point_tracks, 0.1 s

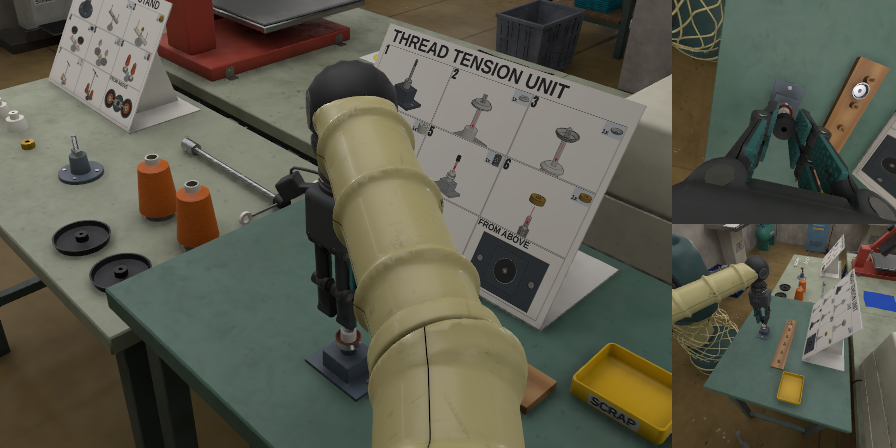R 14 83 817, 0 84 55, 71 -38 58, 24. Camera 620, 0 -84 -54
0: (349.0, 206.0, 0.751)
1: (333.7, 306.7, 0.804)
2: (361.8, 288.9, 0.830)

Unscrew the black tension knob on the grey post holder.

0: (348.9, 205.1, 0.751)
1: (342.0, 307.0, 0.802)
2: (352.8, 287.0, 0.832)
